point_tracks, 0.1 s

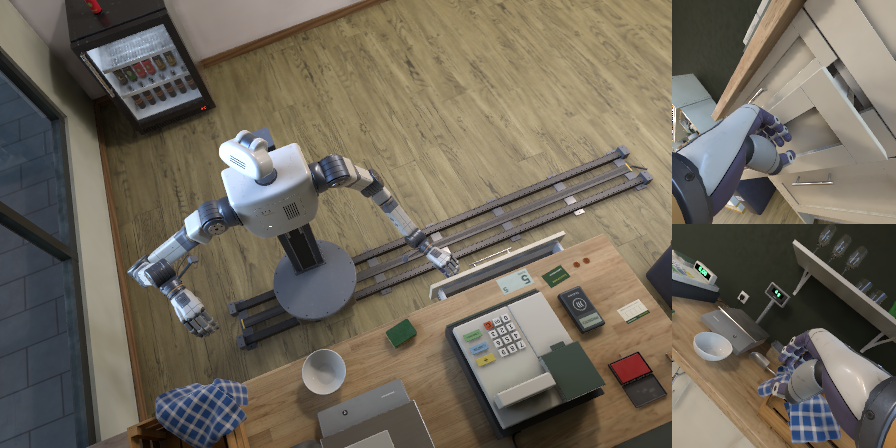R -385 309 1446, 47 72 52, 50 27 -82, 32, tips 15 23 124, 21 70 125, 4 71 125, -13 71 121, -28 73 109. L 492 225 2004, 59 74 32, -40 -8 91, 14, tips 15 -33 124, 21 -62 125, 4 -62 126, -12 -62 122, -28 -64 110. Base. Camera 2579, -13 -47 -87
0: (186.6, 298.2, 1.384)
1: (208.7, 319.0, 1.467)
2: (213.4, 326.5, 1.424)
3: (0.015, 0.023, 0.124)
4: (0.021, 0.070, 0.125)
5: (0.004, 0.071, 0.125)
6: (-0.013, 0.071, 0.121)
7: (-0.028, 0.073, 0.109)
10: (434.9, 255.1, 1.966)
11: (446.9, 274.6, 2.020)
12: (451.8, 276.0, 1.989)
13: (0.015, -0.033, 0.124)
14: (0.021, -0.062, 0.125)
15: (0.004, -0.062, 0.126)
16: (-0.012, -0.062, 0.122)
17: (-0.028, -0.064, 0.110)
base: (0.000, 0.000, 0.000)

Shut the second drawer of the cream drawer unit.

0: (186.5, 298.1, 1.384)
1: (208.6, 319.0, 1.467)
2: (213.4, 326.5, 1.424)
3: (0.015, 0.023, 0.125)
4: (0.021, 0.071, 0.125)
6: (-0.013, 0.071, 0.122)
10: (440.3, 265.2, 1.942)
11: (452.2, 284.6, 1.996)
12: (457.4, 286.2, 1.964)
14: (0.021, -0.063, 0.126)
15: (0.004, -0.062, 0.125)
16: (-0.012, -0.063, 0.122)
17: (-0.028, -0.063, 0.110)
